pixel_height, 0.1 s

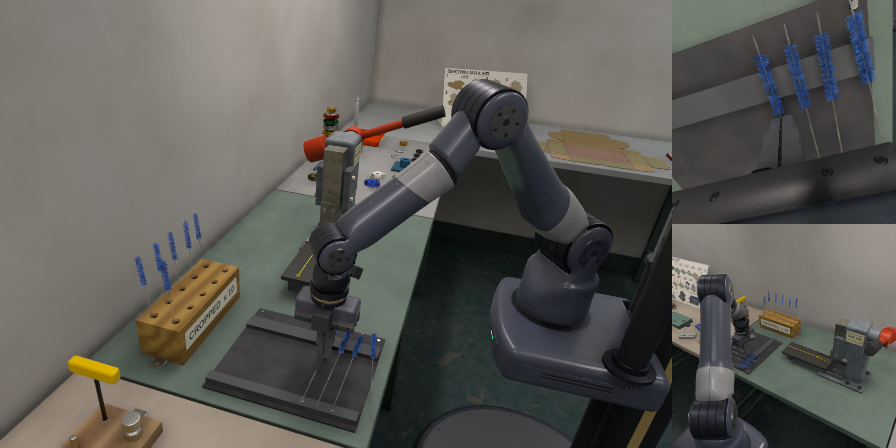R 19 637 711, -1 100 0, 96 1 -29, 1. Base. Camera 660, 3 46 89, 100 -6 0

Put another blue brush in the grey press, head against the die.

R324346031500500500499 B500500500
